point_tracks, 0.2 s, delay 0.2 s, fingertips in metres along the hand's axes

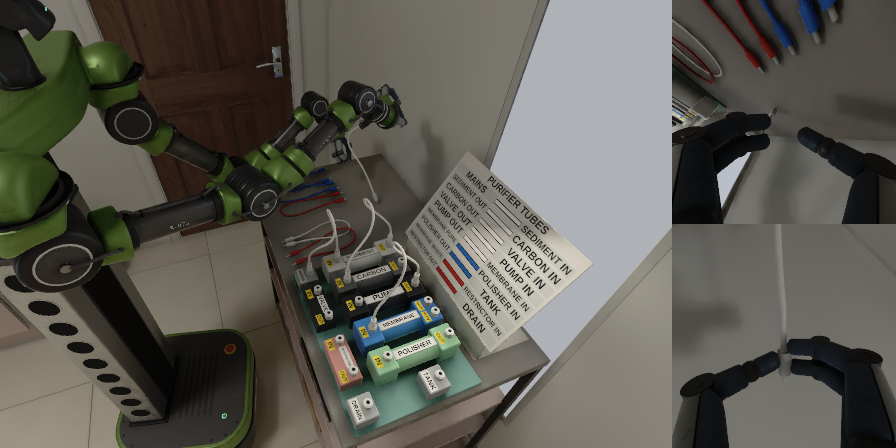R 176 -356 1124, 37 -47 80, -59 -79 -19, 6, tips 0 -12 127, 12 11 130, -12 12 130. L 45 -223 1371, 40 88 24, 35 -39 85, 26, tips 0 22 129, 12 -21 131, -12 -21 131. Base. Camera 1757, 1 -72 -70
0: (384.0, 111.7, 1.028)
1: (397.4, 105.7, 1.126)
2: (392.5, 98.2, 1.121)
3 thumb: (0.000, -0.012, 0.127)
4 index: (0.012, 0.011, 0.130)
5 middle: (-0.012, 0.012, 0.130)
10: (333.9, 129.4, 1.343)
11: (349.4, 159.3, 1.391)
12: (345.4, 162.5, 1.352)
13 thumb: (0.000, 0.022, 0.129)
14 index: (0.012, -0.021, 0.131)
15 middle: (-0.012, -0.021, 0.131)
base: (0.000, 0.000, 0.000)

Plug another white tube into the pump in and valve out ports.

0: (383.9, 114.5, 1.033)
1: (396.6, 107.5, 1.131)
2: (392.9, 101.7, 1.127)
3 thumb: (0.000, -0.001, 0.121)
4 index: (0.012, 0.001, 0.125)
5 middle: (-0.012, 0.002, 0.125)
10: (333.9, 129.4, 1.343)
11: (349.5, 159.3, 1.391)
12: (345.4, 162.5, 1.352)
13 thumb: (0.000, 0.022, 0.130)
base: (0.000, 0.000, 0.001)
